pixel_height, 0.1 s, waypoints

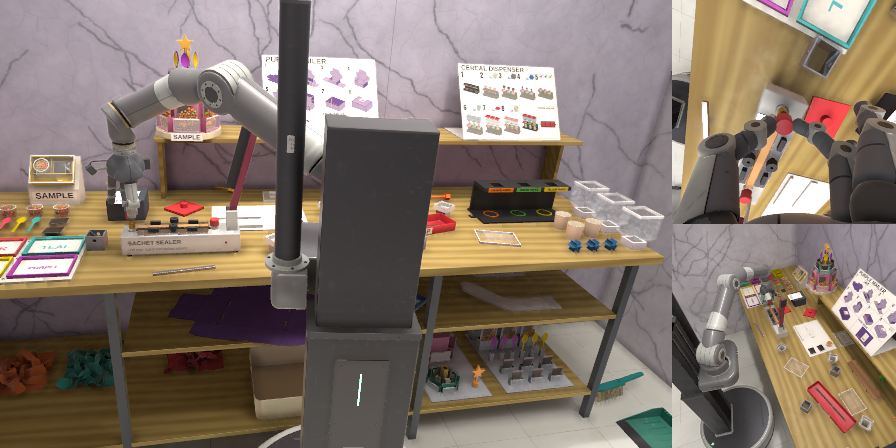R -556 609 1409, -2 100 4, -53 -5 85, 19, tips 0 -22 174, 30 99 175, 0 21 177, -30 102 174. Base. Camera 739, 3 40 92, 100 -7 0

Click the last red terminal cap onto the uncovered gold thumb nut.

R129211124500499500486t500528486i500500500m500456475r500500500 B500500500
